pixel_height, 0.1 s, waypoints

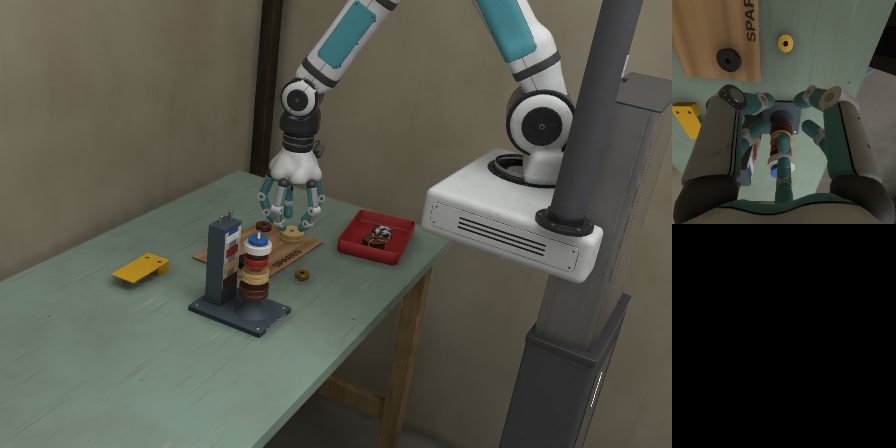R -17 619 1381, 0 100 0, 19 0 -98, 49, tips 0 -32 146, 31 -10 146, 19 26 146, -19 26 146, -30 -10 146. Camera 789, 5 41 91, 99 -12 0

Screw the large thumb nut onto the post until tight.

R298233120501456501499t500500500i500500500m499499500r500500500l500500500
